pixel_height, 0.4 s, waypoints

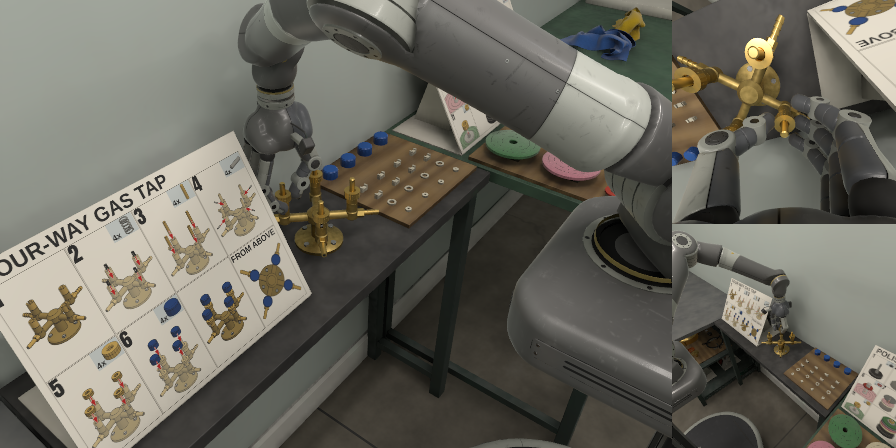R -96 612 890, 1 100 0, -86 0 -51, 24, tips 0 -24 175, 30 17 177, 0 24 178, -30 18 177. Base. Camera 727, 0 61 79, 100 0 0

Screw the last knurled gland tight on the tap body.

R282191115500570501485t500509497i500500500m500493498r500501500 B500500500
